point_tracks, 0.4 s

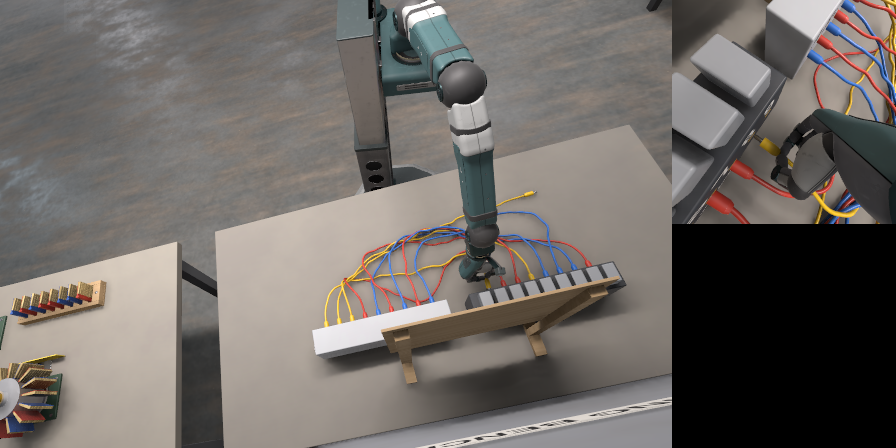R 445 156 1121, 76 35 55, -65 42 63, 0, tips 18 39 107, 19 53 108, 7 46 62. Base. Camera 2004, -18 -42 -89
0: (462.5, 263.9, 1.054)
1: (488.8, 274.7, 1.114)
2: (482.7, 277.0, 1.127)
3: (0.018, 0.039, 0.107)
4: (0.019, 0.053, 0.108)
5: (0.007, 0.046, 0.062)
base: (0.000, 0.000, 0.000)

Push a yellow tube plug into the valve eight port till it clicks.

0: (461.8, 261.8, 1.057)
1: (488.1, 272.7, 1.117)
2: (482.0, 275.0, 1.130)
3: (0.018, 0.045, 0.103)
4: (0.021, 0.046, 0.104)
5: (0.006, 0.045, 0.062)
